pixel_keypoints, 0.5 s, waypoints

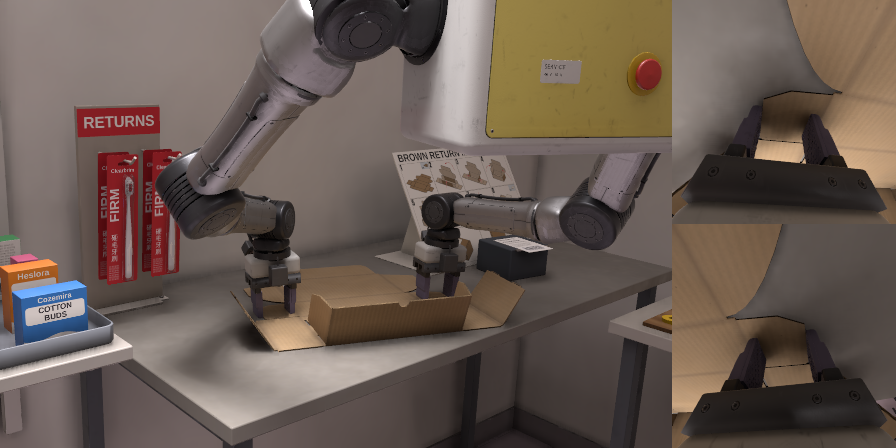R 207 142 1541, -8 97 21, 94 0 35, 51. L -119 159 1418, 1 97 24, 93 -10 35, 51. Base. Camera 496, 4 -97 -23

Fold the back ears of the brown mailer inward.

R599495490578580491606579490 L443507498462595498429602500 B499500500
